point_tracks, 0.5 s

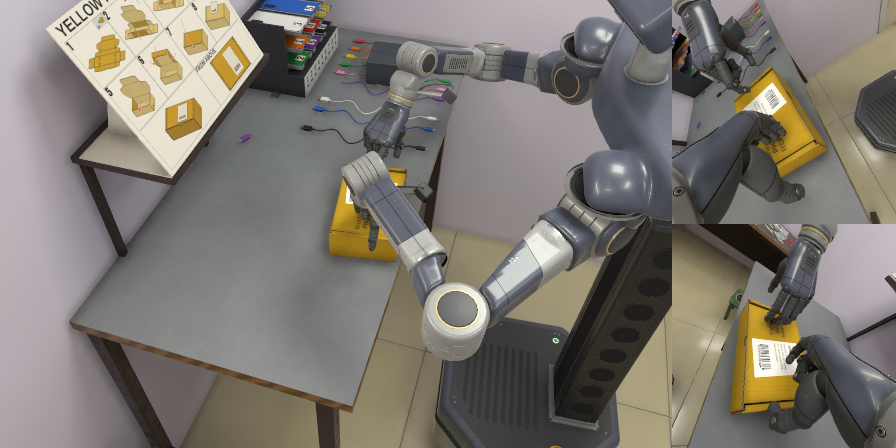R 117 -135 1361, -1 71 70, -60 56 -57, 40, tips 15 9 116, 15 84 117, 6 44 74, -10 40 66, -22 39 59. L 81 13 1248, -2 79 62, -16 60 -78, 75, tips 15 -2 124, 21 -92 125, 4 -92 126, -12 -92 121, -28 -94 108. Base. Camera 1005, -2 -69 -73
0: (390.1, 119.1, 1.277)
1: (393.6, 156.7, 1.378)
2: (379.1, 170.0, 1.344)
3: (0.015, 0.009, 0.116)
4: (0.015, 0.084, 0.117)
5: (0.006, 0.044, 0.074)
6: (-0.010, 0.040, 0.066)
7: (-0.022, 0.039, 0.059)
10: (377.8, 181.4, 1.174)
11: (371.5, 244.0, 1.210)
12: (376.6, 215.7, 1.285)
13: (0.015, -0.002, 0.124)
14: (0.021, -0.092, 0.125)
15: (0.004, -0.092, 0.126)
16: (-0.012, -0.092, 0.121)
17: (-0.028, -0.094, 0.108)
base: (0.000, 0.000, 0.000)

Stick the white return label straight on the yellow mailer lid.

0: (386.9, 111.6, 1.286)
1: (395.1, 152.3, 1.379)
2: (370.8, 158.0, 1.364)
7: (-0.021, 0.039, 0.059)
10: (377.7, 183.4, 1.179)
11: (371.7, 246.4, 1.212)
12: (377.2, 218.2, 1.290)
13: (0.015, -0.002, 0.125)
14: (0.021, -0.093, 0.125)
15: (0.005, -0.097, 0.127)
17: (-0.028, -0.094, 0.107)
